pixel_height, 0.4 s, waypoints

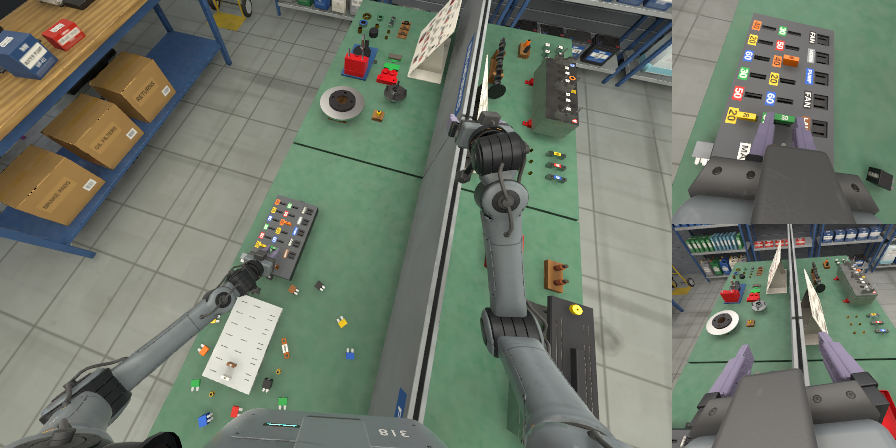R 343 461 450, 23 49 84, 97 -9 -22, 94. L -243 884 232, 22 72 66, 95 0 -32, 28. Base. Camera 973, 0 93 36, 100 0 0

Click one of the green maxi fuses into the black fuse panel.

R472122512 L272251080500500500472 B501500500
